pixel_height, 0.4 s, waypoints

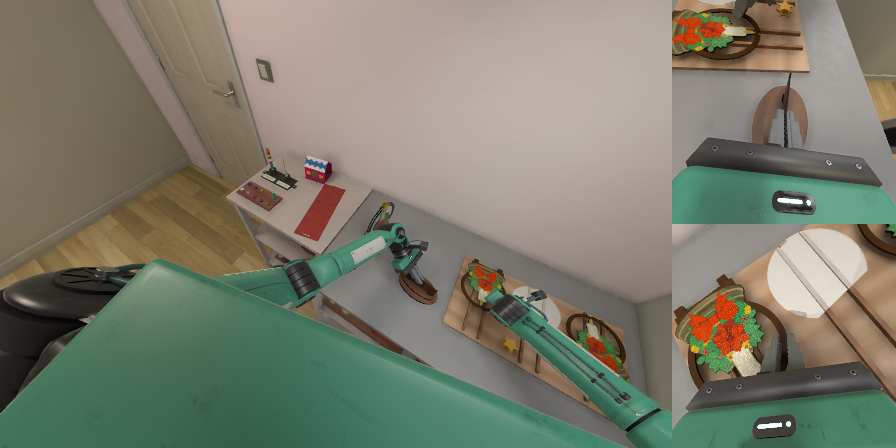R 580 801 240, 50 81 30, 52 0 -85, 11. L 302 772 327, 54 67 -52, -70 0 -72, 2. Base. Camera 829, 0 80 60, 100 0 0

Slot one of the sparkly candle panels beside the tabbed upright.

R501305027500500500489 L418279055501500501498 B500500500
